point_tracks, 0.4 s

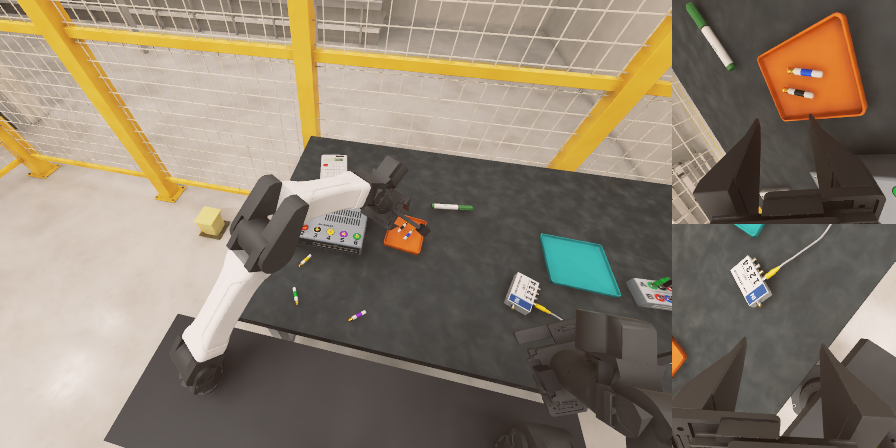R 423 219 481, 32 17 93, 28 92 -27, 75. L 189 -19 782, 37 14 92, -53 85 8, 50. Camera 699, 0 -61 -79
0: (618.6, 369.1, 0.369)
1: (560.4, 319.7, 0.494)
2: (588.5, 375.7, 0.468)
10: (393.2, 208.6, 0.673)
11: (394.1, 226.7, 0.785)
12: (407.3, 206.2, 0.780)

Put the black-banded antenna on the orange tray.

0: (618.7, 369.2, 0.369)
1: (560.5, 319.8, 0.494)
2: (588.5, 375.8, 0.468)
10: (388.2, 196.5, 0.605)
11: (388.9, 219.8, 0.717)
12: (403.5, 197.5, 0.713)
